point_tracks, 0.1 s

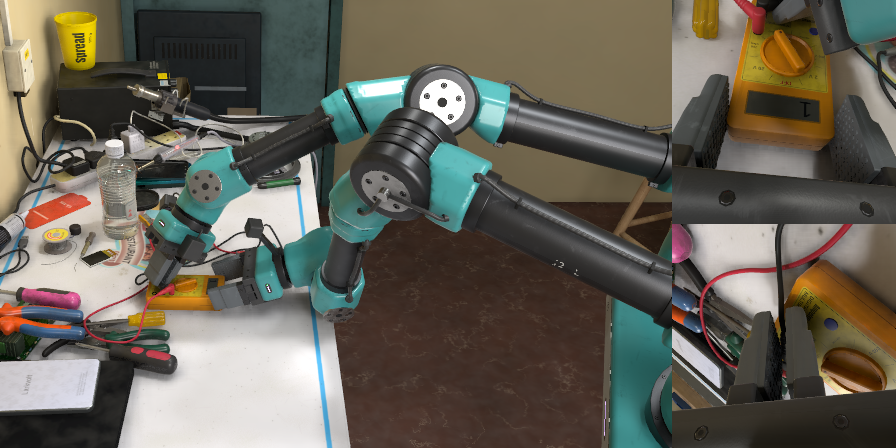R -293 85 1480, -53 84 14, 63 27 73, 8. L -193 101 1492, -96 25 11, -3 -51 86, 69. Camera 1636, 5 -86 -51
0: (193.9, 213.1, 1.463)
1: (150.7, 272.4, 1.469)
2: (163.6, 276.2, 1.490)
10: (287.8, 265.6, 1.479)
11: (220.9, 268.8, 1.530)
12: (216.8, 299.1, 1.454)

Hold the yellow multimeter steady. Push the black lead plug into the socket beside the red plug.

0: (193.1, 212.3, 1.462)
1: (152.2, 272.4, 1.472)
2: (161.8, 275.1, 1.486)
10: (287.3, 265.6, 1.479)
11: (220.1, 271.0, 1.525)
12: (216.6, 296.9, 1.460)
